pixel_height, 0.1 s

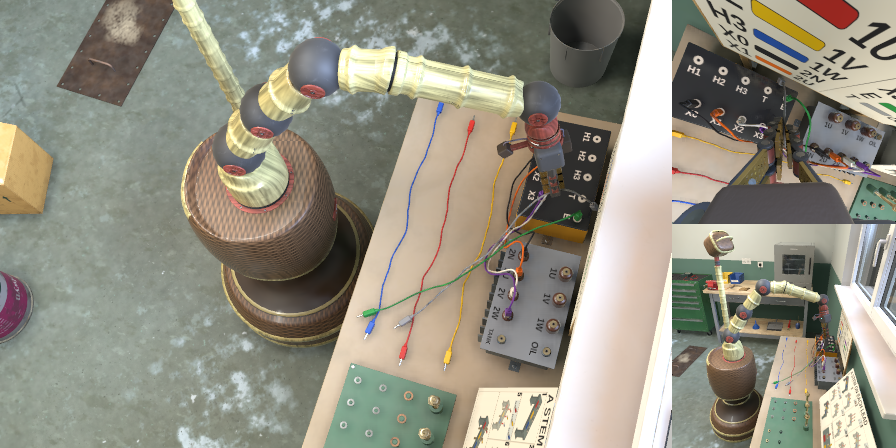R 204 1585 686, 17 96 -20, 11 -22 -97, 3. Camera 1788, -15 92 37, 99 17 0

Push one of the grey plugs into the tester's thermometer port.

R547181231502493495497
